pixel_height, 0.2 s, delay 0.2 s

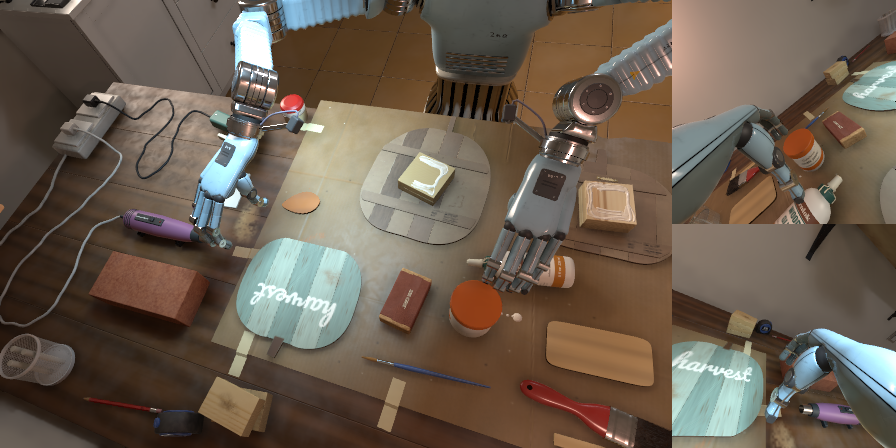R -283 634 382, 10 99 -13, -62 -4 -79, 92, tips 16 34 127, 25 143 128, 7 144 127, -11 144 122, -28 147 106. L 173 634 285, -10 99 -3, 45 7 89, 100, tips 16 -30 128, 25 -147 128, 6 -147 127, -11 -148 123, -27 -151 106. Camera 774, -14 86 49, 99 16 0

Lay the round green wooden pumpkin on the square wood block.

R241231097513526508501t500500500i500500500m500500500r500500500l500500500 L444261147500532515501t500500498i500500500m500500500r500500500l500500500
